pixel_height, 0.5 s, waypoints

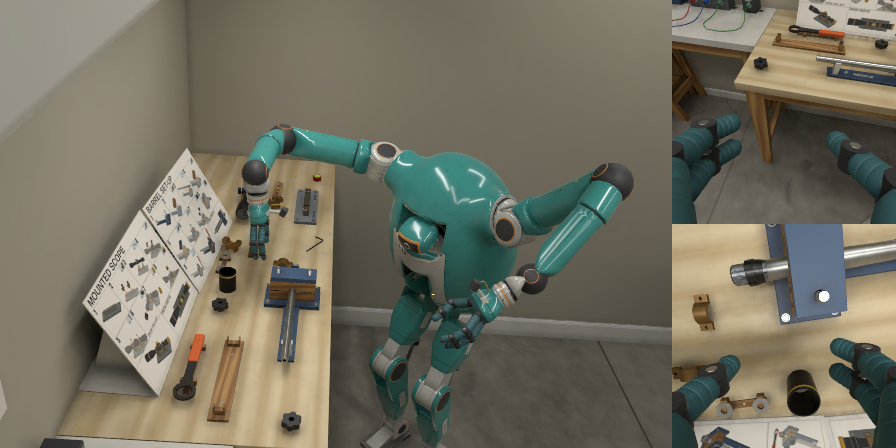R -136 1040 1640, 11 99 -1, -11 0 -99, 75, tips 0 -46 146, 12 46 147, -12 46 146. L 324 984 1240, -81 57 -14, -16 1 99, 71, tips 0 45 145, 12 -44 147, -12 -44 146. Base. Camera 1186, 4 50 86, 100 -7 0

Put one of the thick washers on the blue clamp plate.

R228248099501513509499t500499499i500499500m500499500 L442328202500500500501t500501500i500500500m500499500 B500500500
